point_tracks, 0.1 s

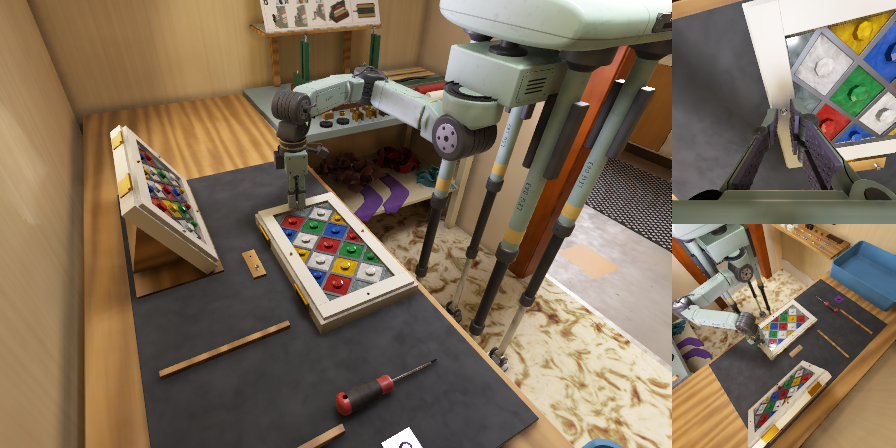R -106 -68 988, -2 79 61, 28 59 -76, 15. Base. Camera 622, 3 -79 -61
0: (292.8, 156.2, 0.915)
1: (293.6, 193.8, 1.001)
2: (296.1, 200.9, 0.975)
base: (0.000, 0.000, 0.000)

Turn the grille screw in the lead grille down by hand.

0: (293.0, 156.7, 0.913)
1: (291.4, 194.9, 0.997)
2: (298.9, 200.7, 0.976)
